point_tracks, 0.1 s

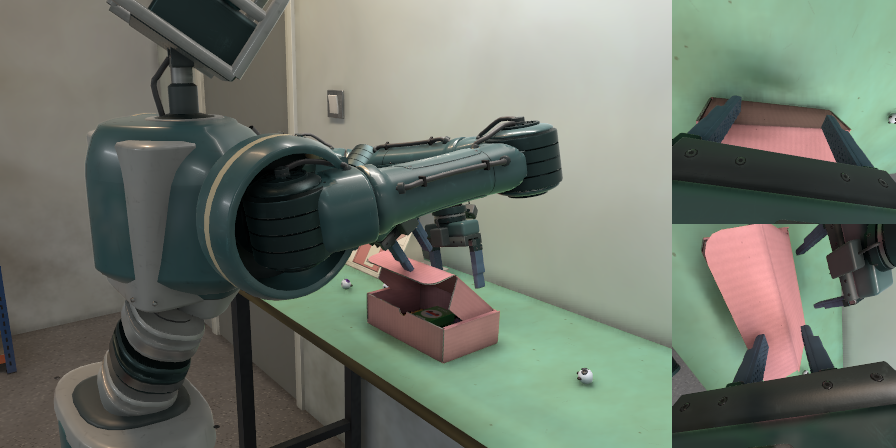R 144 55 1100, 49 70 52, 67 -68 29, 42. L 249 115 1234, 15 99 5, 56 -4 -83, 100. Base. Camera 504, -1 -97 -25
0: (385.3, 206.0, 1.038)
1: (404.0, 265.7, 1.091)
2: (425.8, 242.0, 1.109)
10: (449.4, 221.3, 1.229)
11: (480.1, 280.8, 1.184)
12: (437.0, 278.8, 1.284)
base: (0.000, 0.000, 0.000)

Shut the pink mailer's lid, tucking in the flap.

0: (385.4, 206.4, 1.038)
1: (404.1, 266.1, 1.091)
2: (425.8, 242.3, 1.109)
10: (447.6, 230.0, 1.229)
11: (478.1, 289.9, 1.185)
12: (435.2, 287.1, 1.285)
